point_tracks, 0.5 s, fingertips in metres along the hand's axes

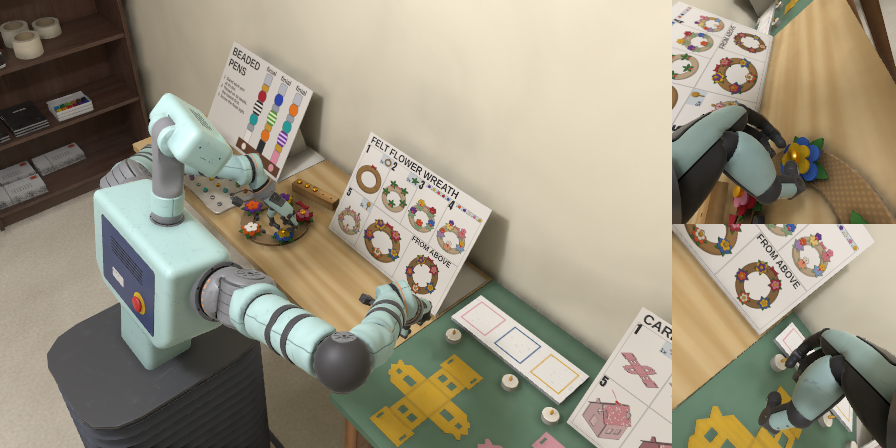R 175 230 1459, 1 74 67, 70 -48 53, 21, tips 13 16 91, 14 63 91, 5 37 62. L -143 17 1810, 1 75 66, -94 -22 25, 10, tips 14 -23 91, 15 -55 92, 6 -36 62. Base. Camera 1253, 0 -75 -66
0: (418.3, 290.3, 1.379)
1: (408.3, 332.2, 1.448)
2: (420.0, 321.7, 1.470)
3 thumb: (0.013, 0.016, 0.091)
4 index: (0.014, 0.063, 0.091)
5 middle: (0.005, 0.037, 0.062)
10: (280.2, 195.1, 1.731)
11: (277.8, 227.9, 1.814)
12: (287.8, 230.3, 1.806)
13 thumb: (0.014, -0.023, 0.091)
14 index: (0.015, -0.055, 0.092)
15 middle: (0.006, -0.036, 0.062)
base: (0.000, 0.000, 0.000)

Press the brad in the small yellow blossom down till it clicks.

0: (418.2, 290.3, 1.379)
1: (408.2, 332.2, 1.448)
2: (419.9, 321.7, 1.470)
4 index: (0.014, 0.063, 0.092)
10: (280.2, 195.1, 1.731)
11: (279.1, 228.3, 1.813)
12: (286.6, 230.1, 1.807)
13 thumb: (0.015, -0.028, 0.089)
14 index: (0.016, -0.047, 0.090)
15 middle: (0.006, -0.037, 0.062)
